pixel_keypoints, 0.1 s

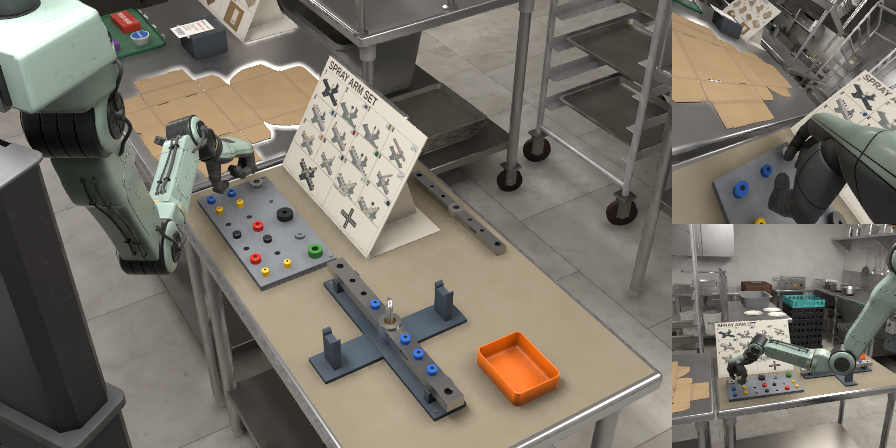R -241 -94 2079, 8 74 67, 54 -60 60, 11, tips 23 35 128, 23 78 130, 8 52 89, -13 48 80. Base. Camera 1265, -4 -78 -62

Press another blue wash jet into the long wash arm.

R388380507392448506401434508t500500500i500500500m500500500r500500500 B500500500
